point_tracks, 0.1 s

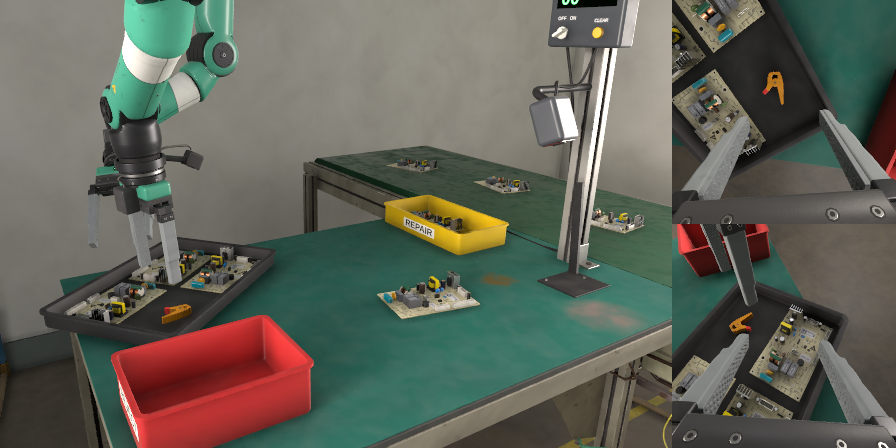R -366 20 962, 16 86 -49, -99 14 -7, 80. L -271 65 865, 5 93 36, 71 22 -67, 80. Base. Camera 439, 0 -95 -32
0: (121.4, 177.1, 1.021)
1: (149.4, 230.5, 0.966)
2: (89.8, 239.0, 0.959)
10: (144.7, 190.5, 0.821)
11: (174.9, 274.6, 0.831)
12: (142.0, 256.7, 0.898)
base: (0.000, 0.000, 0.000)

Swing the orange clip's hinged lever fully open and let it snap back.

done
